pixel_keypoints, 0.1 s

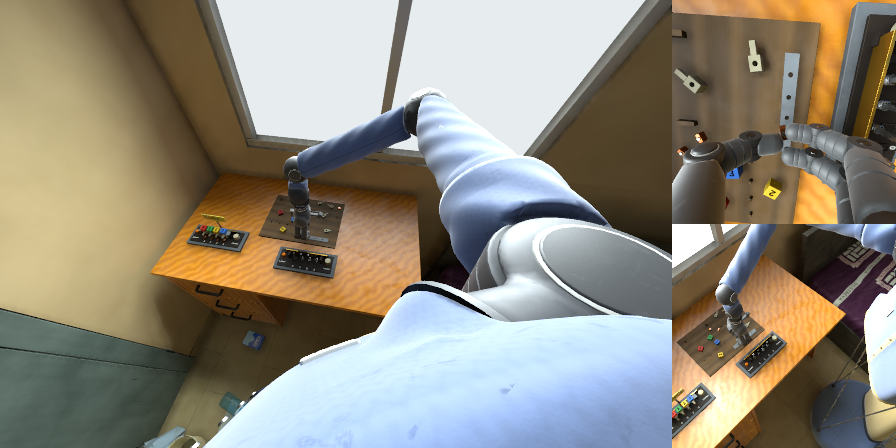R -143 36 1045, -2 57 82, -18 81 -56, 0, tips 0 -12 159, 15 11 160, -15 8 159. Base. Head -30 53. Camera 1666, 0 -60 -80

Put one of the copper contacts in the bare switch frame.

R463494460465513466465518467t500502499i500497499m500500500 B500500500
